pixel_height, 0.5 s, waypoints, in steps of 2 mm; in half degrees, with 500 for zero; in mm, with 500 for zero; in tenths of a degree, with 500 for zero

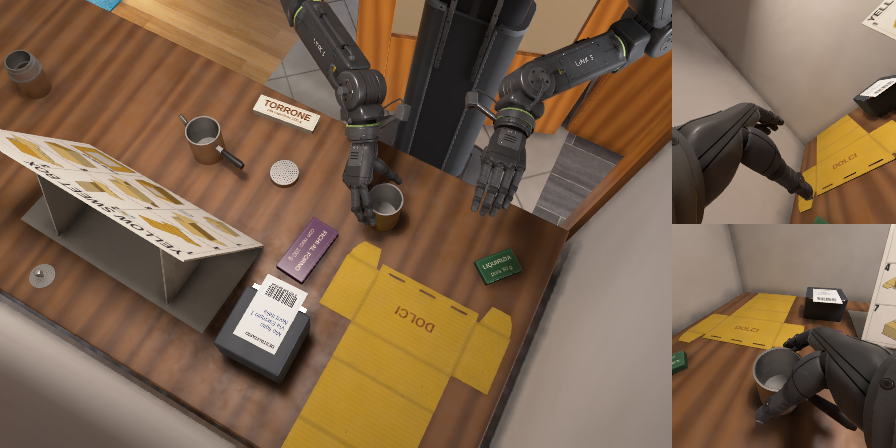R 111 915 467, 53 77 -36, -56 0 -83, 81, tips 13 -11 103, 20 89 104, 5 90 105, -8 34 56, -18 32 51. L 253 806 419, -24 73 -64, 26 68 68, 81, tips 13 10 103, 18 -89 104, 3 -89 105, -11 -90 102, -24 -88 86. Base. Camera 1758, 2 91 42, 100 -3 0

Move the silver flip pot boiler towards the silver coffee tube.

R383199420500500500483t500512501i500485501m500488500r500500500l500500500 L478196476500499501500
